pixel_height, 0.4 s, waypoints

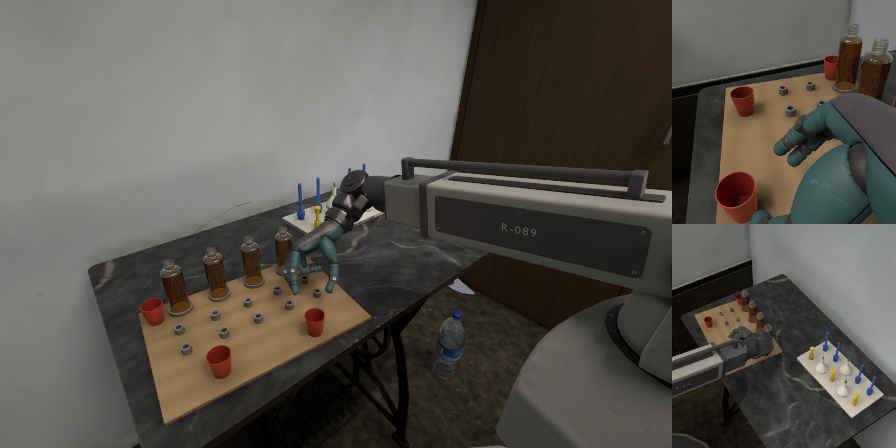R -42 422 515, 6 75 -66, -100 0 -10, 50, tips 15 15 122, 24 80 123, 6 80 123, -9 31 78, -18 32 70. Base. Camera 499, 1 48 88, 100 -1 0

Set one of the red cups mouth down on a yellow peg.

R313318034500500500499t500501500i500500500m500500500r500500500l501500500 B500500500
